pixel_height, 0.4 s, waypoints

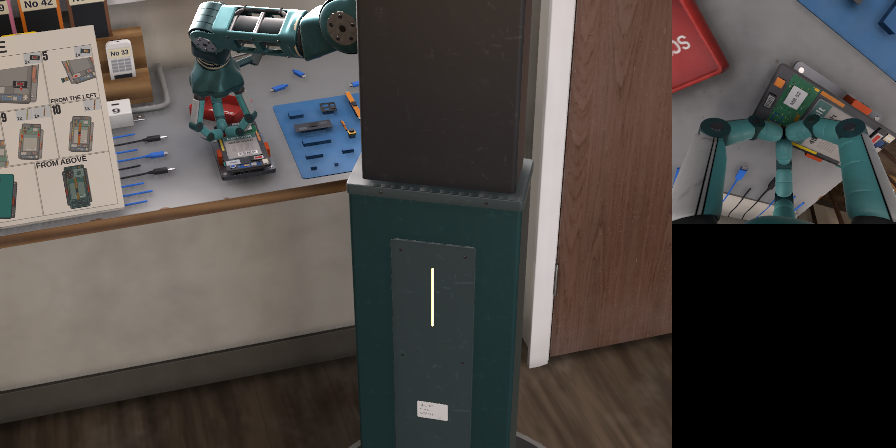R -242 955 1740, 3 100 -4, 24 -4 -97, 7, tips 0 -11 136, 10 6 136, -11 6 136. Base. Camera 979, -3 55 83, 100 5 0

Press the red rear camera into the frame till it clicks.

R223136021500500499493t500513491i481490484m519490485 B500500500
